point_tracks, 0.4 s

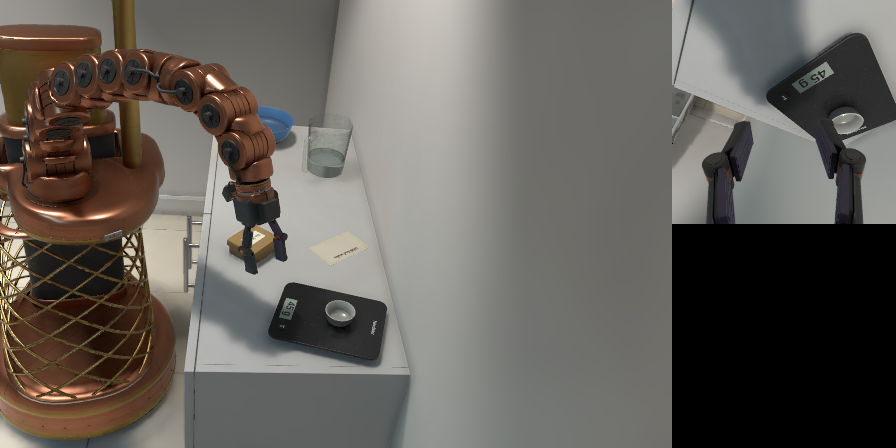R -132 69 1205, 12 93 34, 73 -31 60, 58. Camera 903, 13 -81 -57
0: (255.1, 199.5, 1.164)
1: (248.4, 266.8, 1.182)
2: (281.4, 252.5, 1.229)

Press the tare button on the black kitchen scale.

0: (253.7, 195.6, 1.165)
1: (238.0, 266.5, 1.171)
2: (287.2, 245.7, 1.241)
